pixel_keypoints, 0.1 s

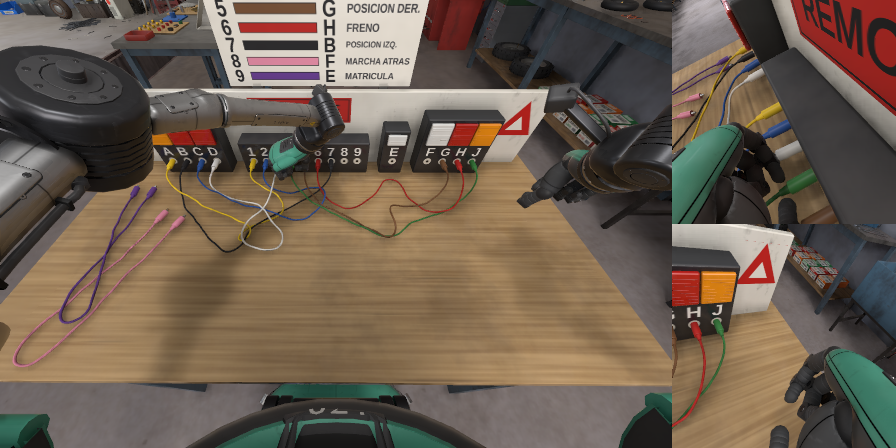R 349 -51 436, -16 43 89, 77 -51 39, 13, tips 17 27 106, 17 67 108, 6 43 74, -10 40 66, -21 39 60. L -118 -139 636, 2 39 92, 100 0 -3, 7, tips 17 -31 107, 18 -62 107, 7 -43 72, -10 -40 62, -22 -39 57. Base. Head 0 46. Camera 451, 0 -61 -79

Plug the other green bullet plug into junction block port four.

R763387501t500500500i500500500m500500500r500500500l501500499 L444369487461419489448419490t500500500i500499500m500500500r500500501l500500502 B500500500
